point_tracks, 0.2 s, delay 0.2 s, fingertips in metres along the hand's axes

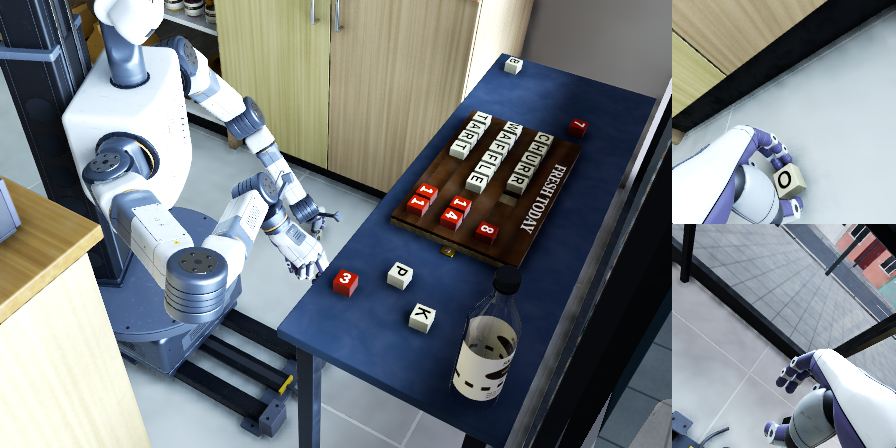R -67 105 1465, -3 72 69, 90 32 -30, 42, tips 15 18 125, 24 75 125, 6 76 125, -10 40 66, -21 39 59. L -62 28 2226, -3 72 69, -22 67 -71, 40, tips 15 -19 124, 23 -74 125, 7 -74 125, -10 -40 66, -21 -39 59. Base. Camera 1588, 3 -72 -69
0: (303.8, 232.2, 1.381)
1: (291.3, 266.7, 1.474)
2: (316.8, 276.7, 1.455)
3 thumb: (0.015, 0.018, 0.125)
4 index: (0.024, 0.075, 0.125)
5 middle: (0.006, 0.076, 0.125)
6 ring: (-0.010, 0.040, 0.066)
7 little: (-0.021, 0.039, 0.059)
10: (316.3, 204.4, 2.143)
11: (313.8, 237.6, 2.205)
12: (318.1, 225.3, 2.247)
13 thumb: (0.015, -0.019, 0.124)
14 index: (0.023, -0.074, 0.125)
15 middle: (0.007, -0.074, 0.125)
16 ring: (-0.010, -0.040, 0.066)
17 little: (-0.021, -0.039, 0.059)
base: (0.000, 0.000, 0.000)

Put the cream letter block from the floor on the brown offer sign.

0: (303.8, 232.2, 1.382)
1: (291.3, 266.7, 1.474)
2: (316.8, 276.7, 1.455)
4 index: (0.024, 0.076, 0.125)
7 little: (-0.021, 0.040, 0.059)
10: (316.4, 204.4, 2.143)
11: (314.3, 236.4, 2.210)
12: (317.7, 226.6, 2.243)
13 thumb: (0.015, -0.026, 0.124)
14 index: (0.023, -0.067, 0.125)
15 middle: (0.007, -0.067, 0.125)
